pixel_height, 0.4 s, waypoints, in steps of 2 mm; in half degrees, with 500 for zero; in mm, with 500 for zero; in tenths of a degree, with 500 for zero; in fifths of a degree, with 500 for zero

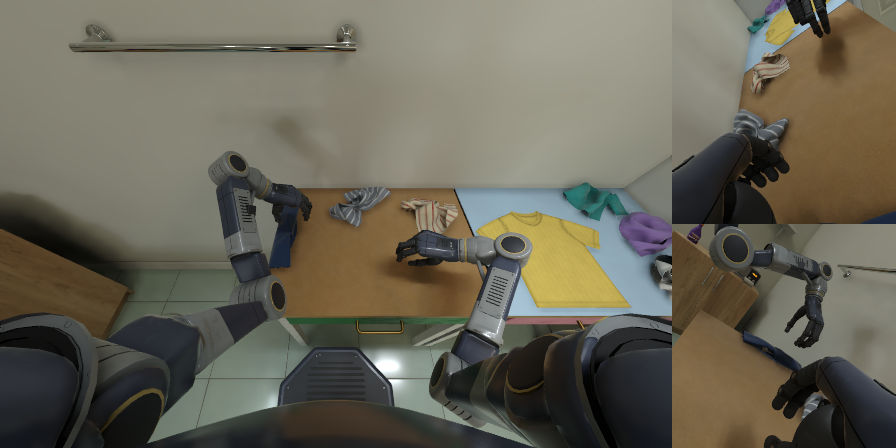R 199 574 284, -43 89 14, -85 -46 27, 24, tips 15 27 124, 24 67 125, 6 66 125, -10 40 66, -21 39 59. L -132 554 413, 0 100 0, -97 0 -26, 61, tips 15 -9 125, 21 -85 125, 4 -84 125, -13 -85 122, -27 -87 109. Base. Head 0 54. Camera 1447, 0 82 58, 100 0 0

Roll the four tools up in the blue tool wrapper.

R406259437500500500501t499499501m500500500r500500500l500500500 L288219437500510500516t500508500i500492500m500492500r500492500l500493498 B500500500 E499500
